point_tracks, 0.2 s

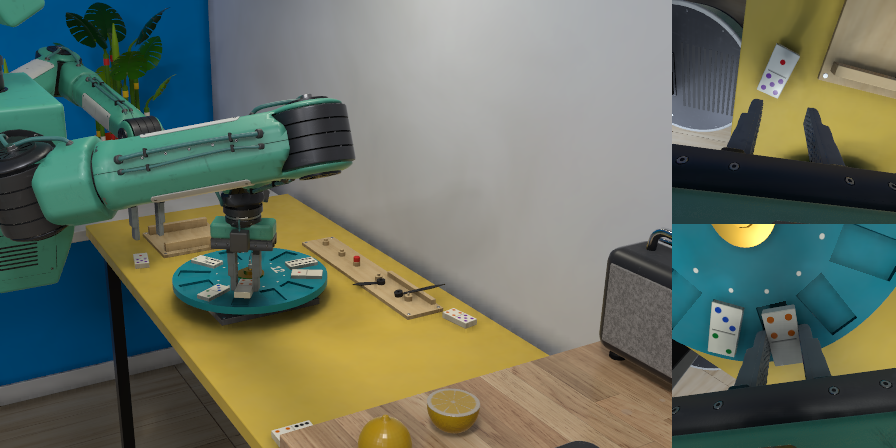R -165 108 1580, -1 94 33, 99 4 -9, 29. L -395 16 1828, 0 94 33, 85 -17 50, 42. Base. Camera 1461, 0 -94 -33
0: (242.4, 219.9, 1.540)
1: (231.2, 281.6, 1.583)
2: (257.6, 282.8, 1.578)
10: (143.1, 175.7, 1.788)
11: (160.9, 228.0, 1.843)
12: (132.9, 233.2, 1.812)
base: (0.000, 0.000, 0.000)

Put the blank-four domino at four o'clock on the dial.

0: (238.4, 222.0, 1.542)
1: (230.9, 284.0, 1.583)
2: (250.4, 284.4, 1.581)
10: (135.7, 186.5, 1.805)
11: (153.9, 238.3, 1.859)
12: (125.3, 243.0, 1.831)
